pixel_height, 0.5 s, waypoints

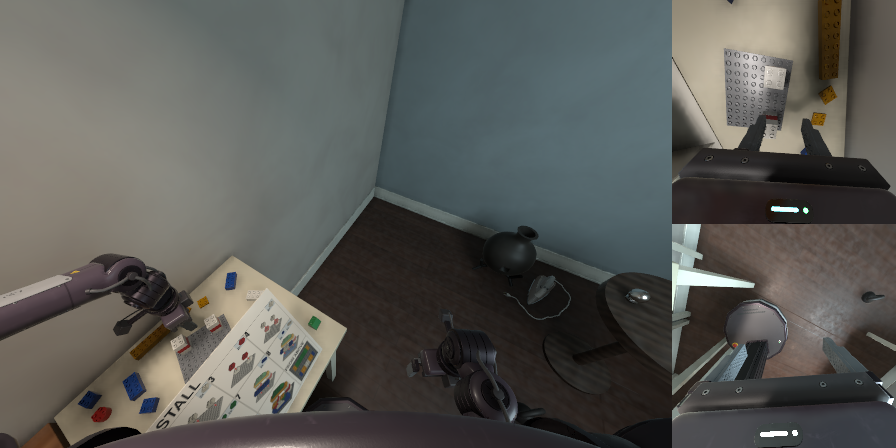R 249 688 115, 0 100 0, 100 0 2, 110. L -433 694 247, -5 100 5, -68 -7 73, 50. Base. Camera 804, 0 75 67, 100 0 0

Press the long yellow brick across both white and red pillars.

R433370117500500500500 L145333058517474519500 B500500500
